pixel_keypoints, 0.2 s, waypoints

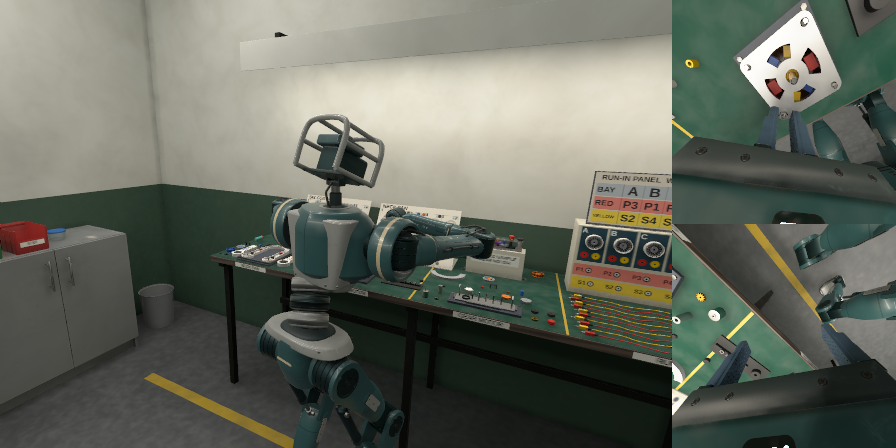R 218 175 1361, 0 97 24, -84 13 -53, 100. L 56 161 1595, 0 97 25, 27 24 -93, 17. Base. Camera 611, 2 -97 -23

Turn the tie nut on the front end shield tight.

R558522500 L512514500515555503508552498 B500500500
